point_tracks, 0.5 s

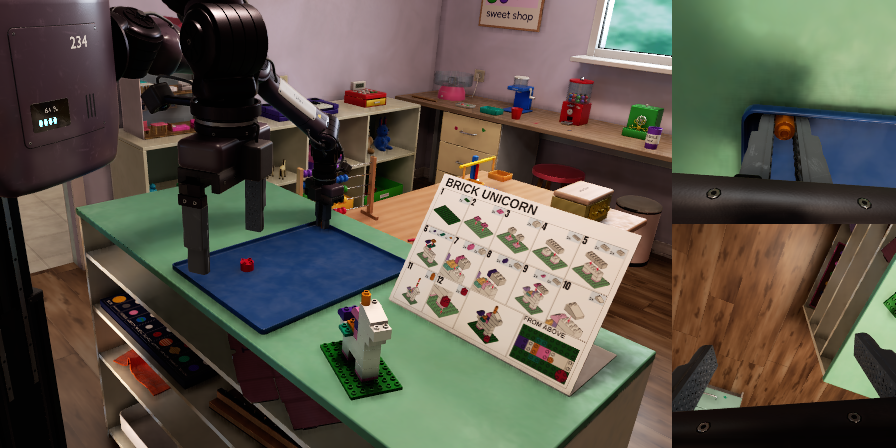R -117 17 641, -5 92 38, 34 -34 87, 110. L -37 -3 1630, -5 92 38, 68 31 -67, 15. Base. Camera 644, 5 -92 -38
0: (225.7, 130.2, 0.595)
1: (195.3, 262.3, 0.584)
2: (255.4, 218.2, 0.698)
10: (323.5, 180.9, 1.585)
11: (325.8, 223.9, 1.619)
12: (317.6, 220.1, 1.642)
base: (0.000, 0.000, 0.000)

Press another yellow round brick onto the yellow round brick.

0: (225.7, 130.1, 0.595)
1: (195.3, 262.2, 0.584)
2: (255.4, 218.1, 0.698)
10: (326.0, 170.1, 1.517)
11: (326.7, 214.5, 1.556)
12: (321.6, 212.2, 1.569)
